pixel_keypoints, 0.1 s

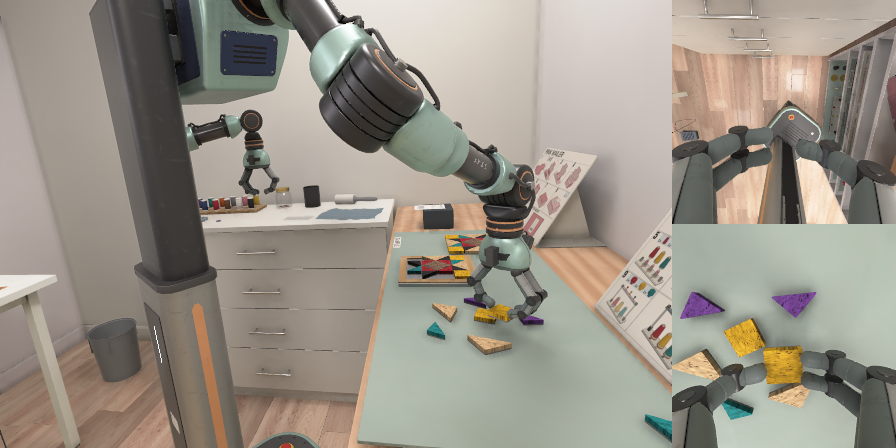R 305 160 694, 9 97 24, 60 14 -79, 32, tips 0 -25 129, 12 24 130, -12 24 130. L -247 -97 1251, 9 97 24, 97 -3 -25, 22, tips 0 20 130, 12 -19 131, -12 -19 130. Base. Camera 390, -8 -97 -24

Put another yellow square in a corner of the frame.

R642525576633608561651615585t500505498i500496499m500496499 L420400500432454499418455501i500500500m500500500 B500500500
